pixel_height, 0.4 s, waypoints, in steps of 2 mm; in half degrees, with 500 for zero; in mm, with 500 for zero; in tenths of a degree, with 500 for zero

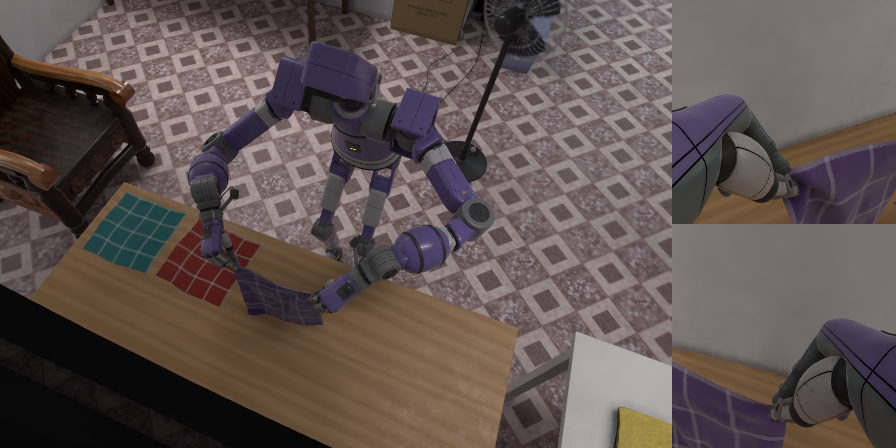R -264 1120 540, 49 79 -37, -28 -26 -92, 0, tips 14 41 125, 17 52 126, 6 45 62, -10 44 55. L -49 1121 445, -60 79 14, 53 25 81, 0, tips 14 -40 126, 17 -50 125, 7 -45 63, -10 -44 56. Base. Camera 2184, 1 86 52, 100 -1 0

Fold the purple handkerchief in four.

R241261516501500500500t502516494i502485495m500499501r500500500 L317293515500500500501t502483494i503514495m500501501r500501500 B500500500
